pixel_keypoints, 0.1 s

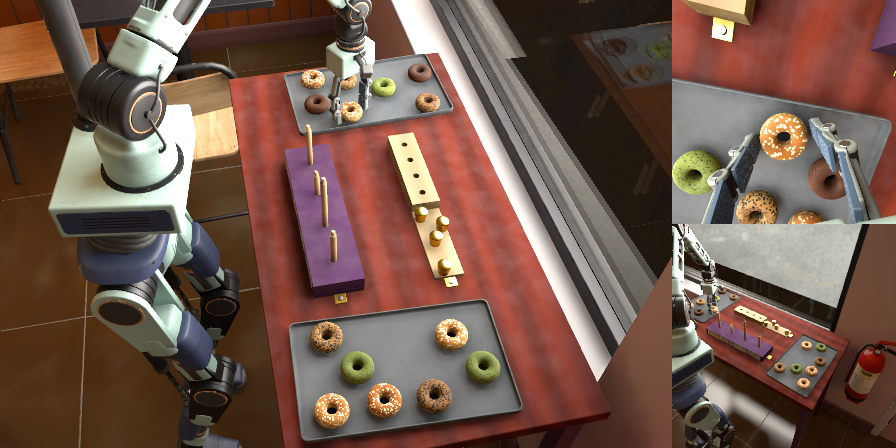R 34 -277 1652, 1 64 76, -78 48 -40, 70. Base. Camera 1113, -1 -64 -76

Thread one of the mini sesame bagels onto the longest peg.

R513265500524317498501335502 B500500500
